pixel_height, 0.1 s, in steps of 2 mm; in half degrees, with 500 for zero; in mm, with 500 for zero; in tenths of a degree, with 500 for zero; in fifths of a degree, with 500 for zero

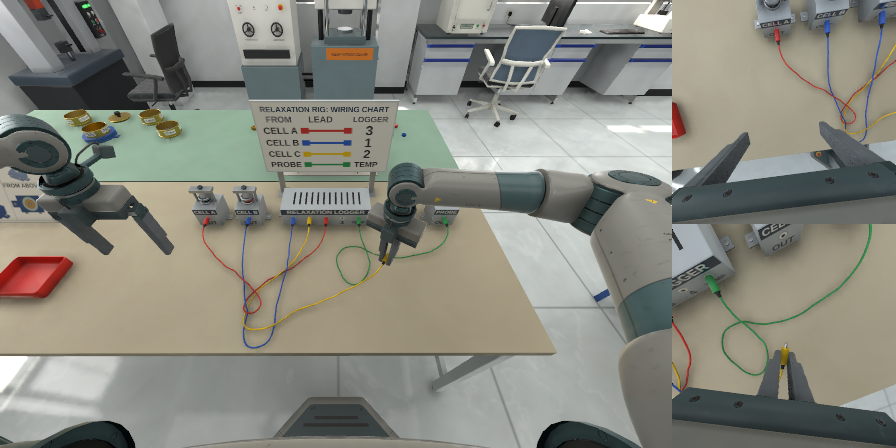R 140 587 386, 0 100 -1, 83 -1 -55, 12. L -448 461 330, 0 100 0, 100 0 0, 128. Base. Head 0 49. Camera 1487, 0 75 66, 100 0 0

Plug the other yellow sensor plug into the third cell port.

R400237450501460500488 L136247513500500500500 B500500500
